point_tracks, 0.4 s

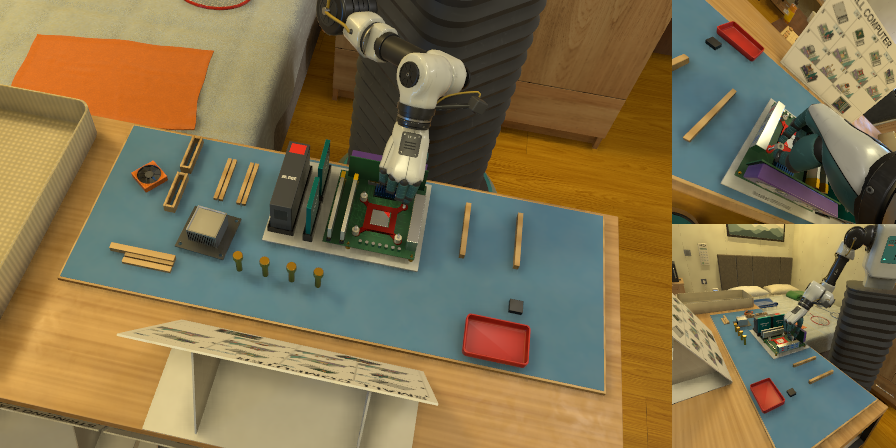R 130 -57 1293, -6 55 84, -20 81 -55, 2, tips 15 34 124, 16 59 125, 6 44 71, -10 41 63, -21 39 57. Base. Camera 1113, 5 -55 -83
0: (415.6, 151.0, 1.193)
1: (406.4, 187.5, 1.300)
2: (404.6, 197.1, 1.287)
3: (0.015, 0.034, 0.124)
4: (0.016, 0.059, 0.125)
5: (0.006, 0.044, 0.071)
6: (-0.010, 0.041, 0.063)
7: (-0.021, 0.039, 0.057)
base: (0.000, 0.000, 0.000)

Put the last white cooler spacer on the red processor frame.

0: (415.9, 152.6, 1.195)
1: (406.9, 189.6, 1.300)
2: (405.3, 198.2, 1.289)
3: (0.015, 0.037, 0.124)
4: (0.015, 0.057, 0.125)
5: (0.006, 0.044, 0.072)
7: (-0.021, 0.039, 0.056)
base: (0.000, 0.000, 0.001)
